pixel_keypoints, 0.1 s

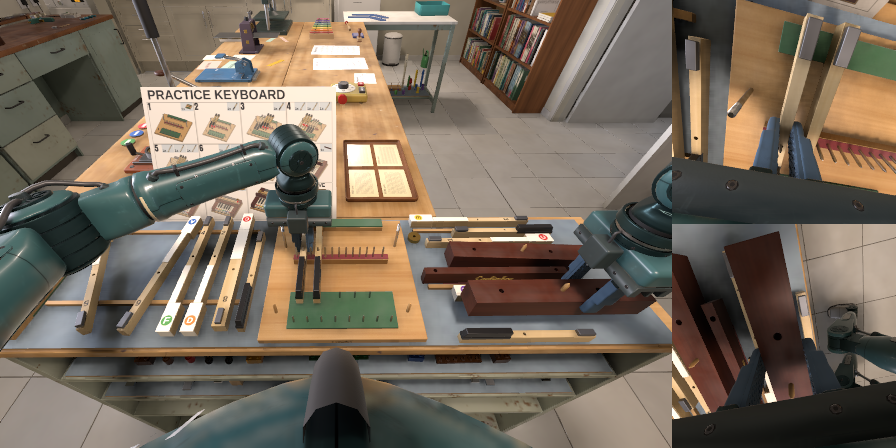R 379 104 442, 0 72 70, 1 70 -72, 40. L -63 41 565, 0 71 70, 100 0 0, 11. Base. Head 0 45. Camera 487, 0 -71 -70

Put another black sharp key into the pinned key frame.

R832516493764587464773604528 L462459499472529499463529499 B500500500 E500500
